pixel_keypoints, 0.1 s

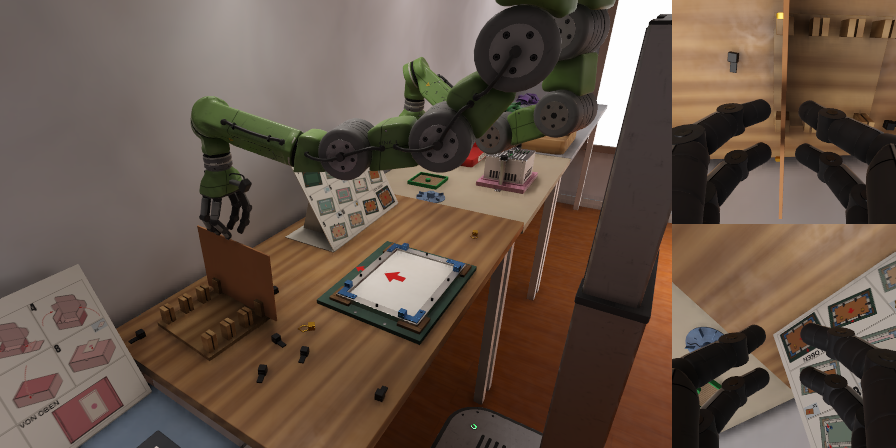R 235 -228 1422, 0 81 58, -95 19 -27, 24, tips 18 -20 147, 18 20 147, -18 20 146, -18 -20 146. L -247 11 1018, 4 90 44, -62 37 -69, 19, tips 18 18 146, 18 -18 147, -18 -17 147, -18 17 147. Base. Camera 668, -3 -90 -44

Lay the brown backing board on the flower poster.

R575340500577392499566394501t500499500i500501500m500500500r500500500 L387442511386520507401510512t500500500i500500500m500500500r500500500 B500500500
